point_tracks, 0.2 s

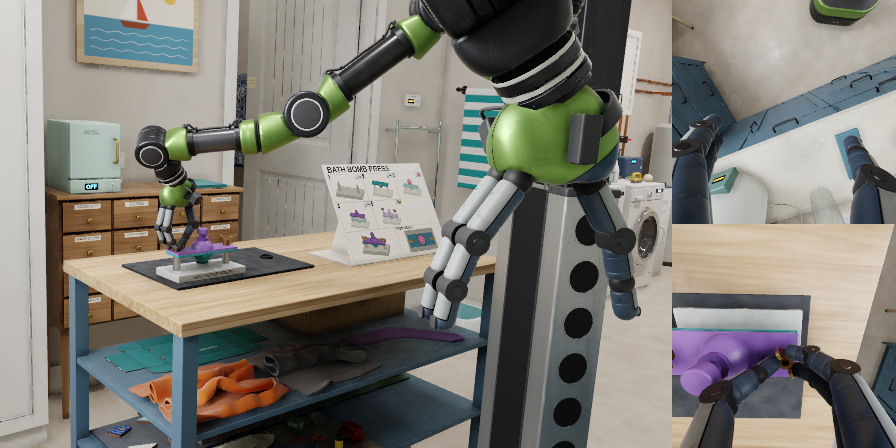R -370 44 1550, -5 98 17, -63 10 -77, 7, tips 0 -12 144, 12 9 146, -12 15 147. L 141 55 470, -6 98 17, 97 1 25, 126, tips 0 75 145, 12 -74 147, -12 -74 147. Base. Camera 420, 6 -98 -17
0: (177.4, 190.8, 1.530)
1: (181.3, 241.1, 1.560)
2: (171.8, 242.4, 1.539)
3: (0.000, -0.012, 0.144)
4: (0.012, 0.009, 0.146)
5: (-0.012, 0.015, 0.147)
10: (553.6, 130.2, 0.449)
11: (623.3, 299.0, 0.488)
12: (438.5, 302.4, 0.452)
13: (0.000, 0.075, 0.145)
14: (0.012, -0.074, 0.147)
15: (-0.012, -0.074, 0.147)
base: (0.000, 0.000, 0.000)

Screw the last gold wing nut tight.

0: (177.3, 190.3, 1.530)
1: (180.0, 240.7, 1.558)
2: (173.0, 241.7, 1.542)
3: (0.000, -0.013, 0.144)
4: (0.012, 0.009, 0.147)
5: (-0.012, 0.014, 0.147)
10: (553.5, 129.9, 0.449)
11: (623.2, 298.7, 0.488)
12: (438.5, 302.1, 0.452)
